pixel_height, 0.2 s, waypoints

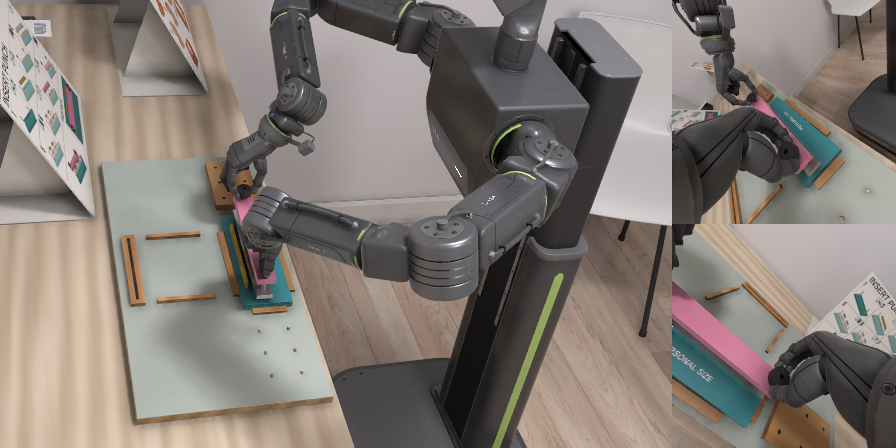R -20 1104 1456, 2 100 0, -96 2 -29, 19, tips 12 22 104, 20 54 106, 5 54 105, -9 36 47, -18 35 43. L 33 1103 1255, 0 100 -3, 8 -3 -100, 19, tips 14 -24 104, 20 -56 104, 6 -56 104, -8 -34 48, -18 -34 43. Base. Camera 1208, 8 62 78, 99 -14 0

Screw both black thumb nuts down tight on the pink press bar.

R243190104500547500485t505525491i498484494m500490496r500500500l500499500 L267262105503577499485t500479493i498510497m499508497r500500500l500500500 B500500500
